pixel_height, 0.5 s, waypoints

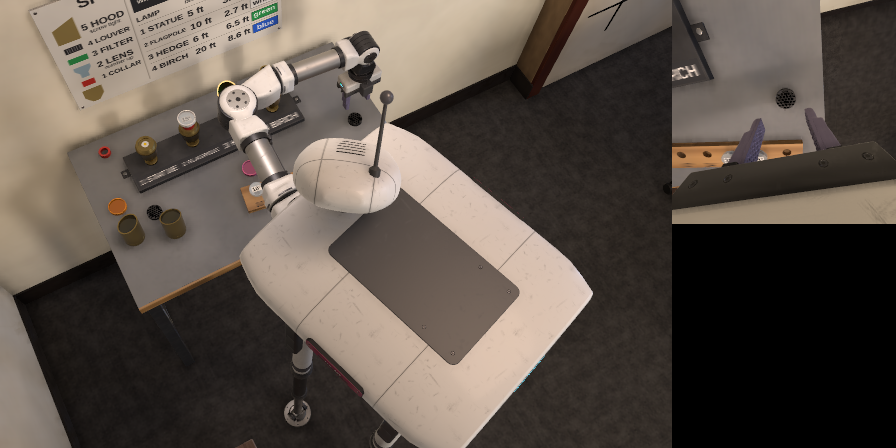R 131 1613 1108, -1 100 0, 85 1 52, 57. Base. Camera 1719, 4 91 41, 100 -5 0

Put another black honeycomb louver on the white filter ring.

R354115019501500499500 B500500500
